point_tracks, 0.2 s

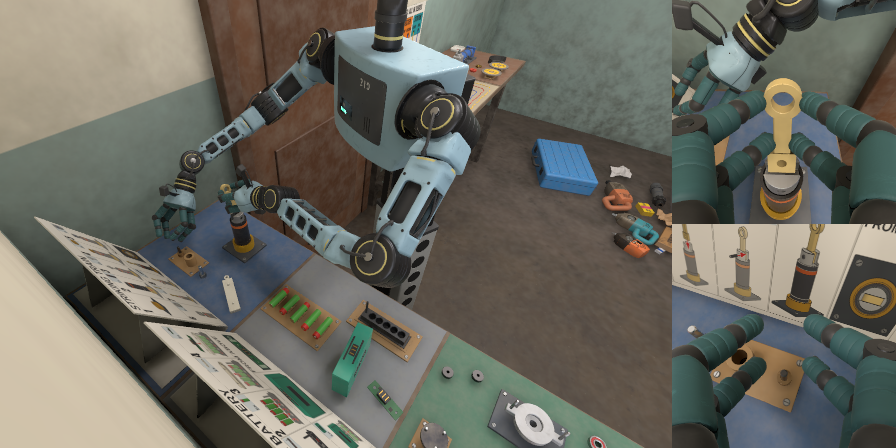R -480 32 987, -22 97 -13, -96 -20 19, 28, tips 19 -22 131, 19 22 131, -19 23 131, -19 -22 131. L -295 -81 953, -75 -11 65, 59 -56 59, 21, tips 18 17 130, 19 -19 131, -19 -13 131, -19 11 130. Base. Camera 1675, 2 -72 -69
0: (181.3, 194.4, 1.002)
1: (176.8, 235.6, 0.982)
2: (162.5, 232.3, 0.991)
3: (0.019, -0.022, 0.131)
4: (0.019, 0.022, 0.131)
5: (-0.019, 0.023, 0.131)
6: (-0.019, -0.022, 0.131)
10: (255.1, 196.4, 0.875)
11: (235.1, 190.5, 0.965)
12: (223.9, 197.8, 0.941)
13: (0.018, 0.017, 0.130)
14: (0.019, -0.019, 0.131)
15: (-0.019, -0.013, 0.131)
16: (-0.019, 0.011, 0.130)
base: (0.000, 0.000, 0.000)

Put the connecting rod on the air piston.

6: (-0.019, -0.023, 0.131)
10: (255.7, 198.3, 0.880)
11: (233.7, 193.5, 0.966)
12: (226.6, 198.2, 0.950)
13: (0.018, 0.002, 0.124)
14: (0.019, 0.006, 0.119)
15: (-0.019, 0.011, 0.118)
16: (-0.019, -0.013, 0.117)
